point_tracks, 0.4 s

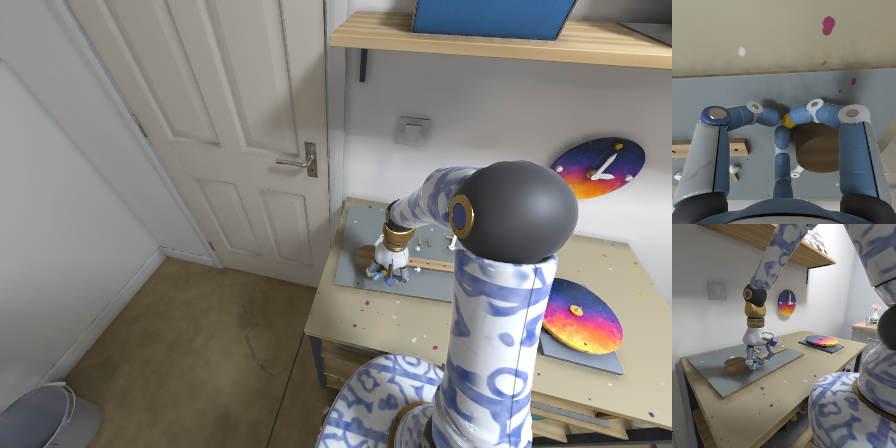R 148 149 749, 0 67 74, -74 -50 45, 14, tips 0 -14 131, 15 7 132, -13 5 132. Base. Camera 685, 0 -67 -74
0: (391.6, 249.4, 0.660)
1: (389.8, 276.8, 0.741)
2: (380.3, 270.1, 0.756)
3: (0.000, -0.014, 0.131)
4: (0.015, 0.007, 0.132)
5: (-0.013, 0.005, 0.132)
base: (0.000, 0.000, 0.000)

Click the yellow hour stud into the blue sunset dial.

0: (392.5, 247.6, 0.654)
1: (388.6, 274.0, 0.738)
2: (382.9, 270.0, 0.747)
3: (0.000, -0.013, 0.130)
4: (0.010, 0.006, 0.129)
5: (-0.008, 0.004, 0.129)
